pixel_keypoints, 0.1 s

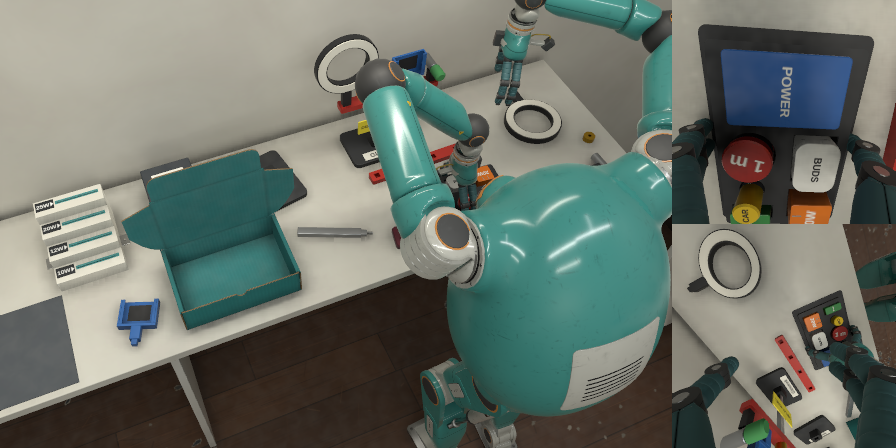R 379 -325 1546, -7 62 78, -5 78 -62, 99, tips 0 -59 145, 12 57 146, -12 58 147. L 292 -68 1646, -1 57 82, -30 -78 54, 126, tips 0 73 144, 12 -82 142, -12 -83 142. Base. Camera 1307, 0 -59 -81

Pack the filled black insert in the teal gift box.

R678223500661261501666314498t500500500i500500500m500500500 L626411501607427500629491501t500495502i500510503m500508504 B500500500
